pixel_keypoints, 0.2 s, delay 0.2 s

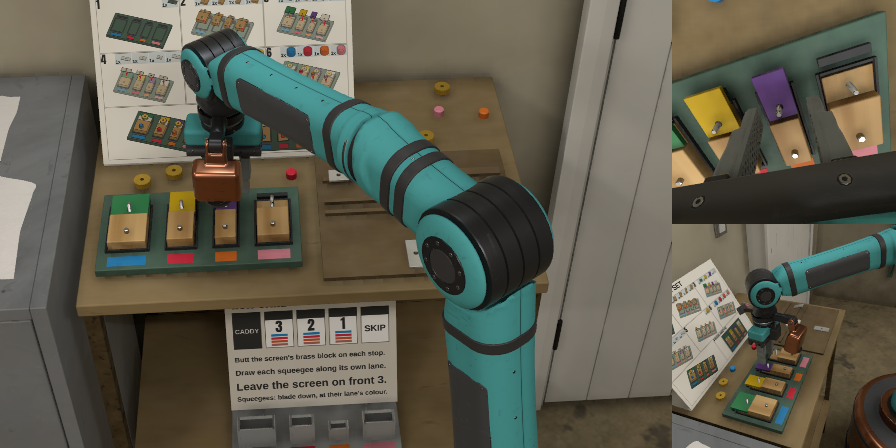R -165 -63 1727, 1 72 69, 100 1 -2, 41. Camera 1211, -1 -73 -69

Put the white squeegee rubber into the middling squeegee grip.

R437336496424411508456446485
